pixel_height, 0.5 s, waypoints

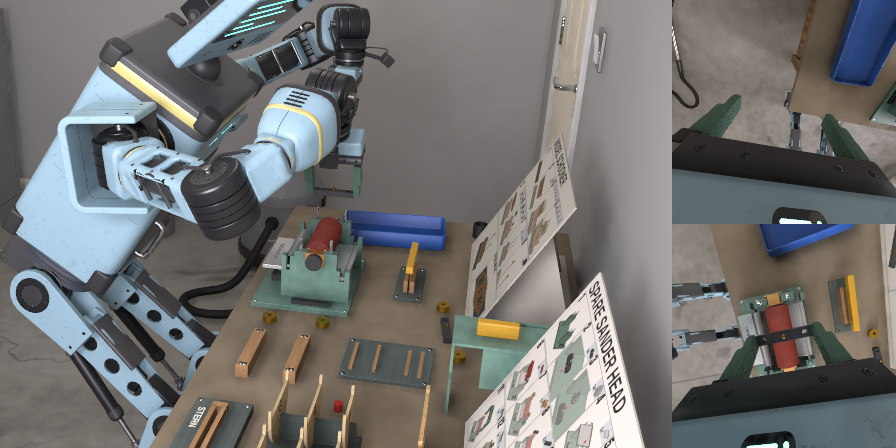R 21 558 1536, 7 94 34, 98 -1 -17, 74. L 48 541 1953, 0 100 0, -18 0 -98, 110. Base. Camera 752, 2 38 92, 100 -4 0

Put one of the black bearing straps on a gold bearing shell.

R333186194500500500492 L346116212500500500500 B492441500
